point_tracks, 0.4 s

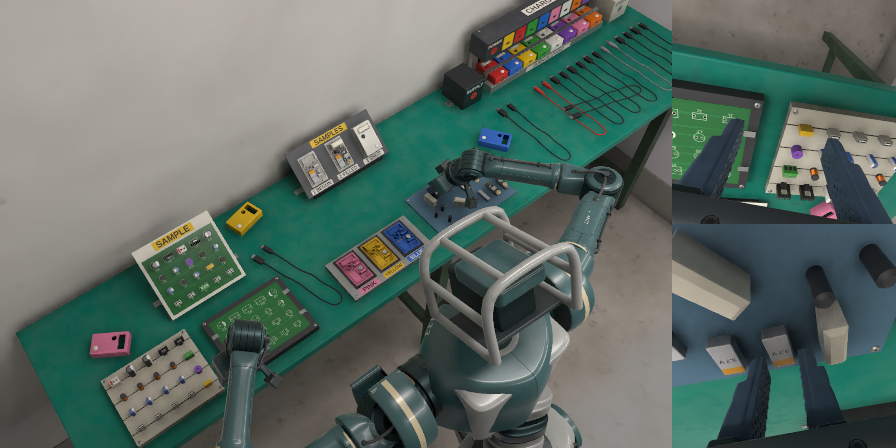R 272 -101 1852, -30 21 93, -76 54 -37, 23. L -209 314 1440, -21 50 84, -79 42 -44, 60. Base. Camera 1474, -3 -59 -81
0: (454.9, 173.5, 1.740)
1: (440.2, 181.8, 1.860)
2: (429.0, 190.0, 1.844)
10: (241.4, 351.8, 1.338)
11: (219.9, 380.8, 1.422)
12: (252.4, 361.2, 1.457)
base: (0.000, 0.000, 0.000)

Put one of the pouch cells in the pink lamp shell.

0: (454.9, 173.5, 1.740)
1: (438.9, 182.7, 1.858)
2: (430.3, 189.0, 1.845)
10: (241.4, 351.9, 1.338)
11: (219.9, 380.9, 1.422)
12: (252.4, 361.3, 1.457)
